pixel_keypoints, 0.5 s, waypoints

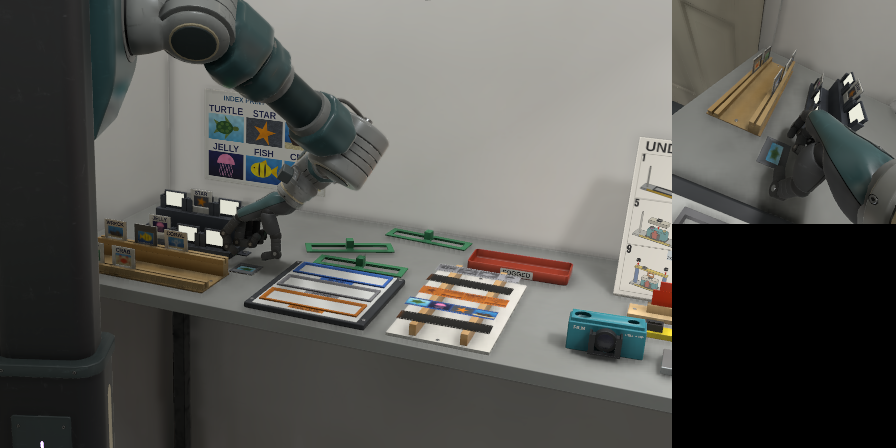R -163 67 1807, -15 99 4, -92 -16 35, 30, tips 16 16 107, 16 78 108, 6 44 74, -10 40 66, -22 39 60. Base. Camera 651, 4 -95 -31

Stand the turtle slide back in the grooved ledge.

R419475504422572504401567503t500500500i500500500m500500500r500500500l500500500 B500500500
